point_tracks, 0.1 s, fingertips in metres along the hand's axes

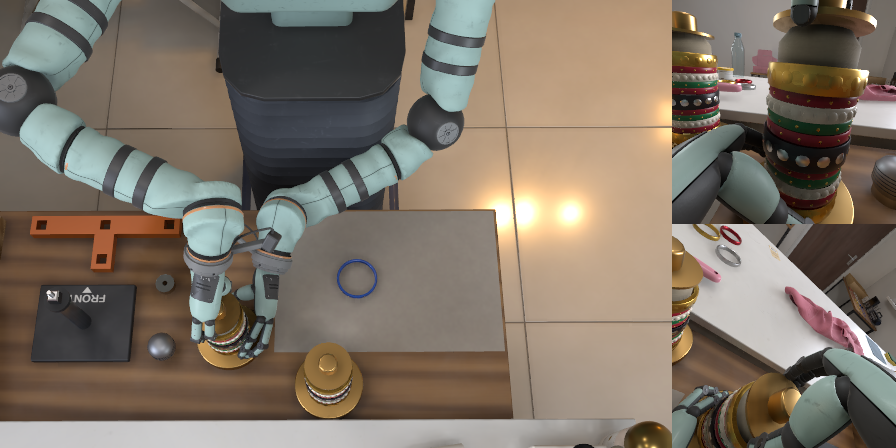R -173 129 1154, 3 30 95, -32 91 -27, 57, tips 13 4 105, 18 73 105, 4 74 105. L -167 170 1282, -68 60 42, -45 -79 42, 81, tips 13 7 104, 17 -86 105, 3 -86 105. Base. Camera 1283, 0 -37 -93
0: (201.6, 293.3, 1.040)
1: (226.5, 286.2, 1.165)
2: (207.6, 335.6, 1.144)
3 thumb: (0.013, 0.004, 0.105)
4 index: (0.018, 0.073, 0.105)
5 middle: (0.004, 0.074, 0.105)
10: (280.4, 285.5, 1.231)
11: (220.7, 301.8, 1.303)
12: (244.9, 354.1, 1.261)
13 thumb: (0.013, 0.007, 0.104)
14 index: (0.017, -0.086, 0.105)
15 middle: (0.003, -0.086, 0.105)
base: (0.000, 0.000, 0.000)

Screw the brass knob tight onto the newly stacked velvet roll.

0: (200.4, 293.3, 1.038)
1: (229.5, 294.7, 1.160)
2: (204.0, 329.8, 1.145)
3 thumb: (0.013, 0.016, 0.105)
4 index: (0.018, 0.067, 0.105)
5 middle: (0.004, 0.073, 0.105)
10: (280.8, 286.5, 1.234)
11: (222.9, 306.1, 1.302)
12: (243.6, 350.6, 1.267)
13 thumb: (0.013, 0.002, 0.104)
15 middle: (0.000, -0.078, 0.106)
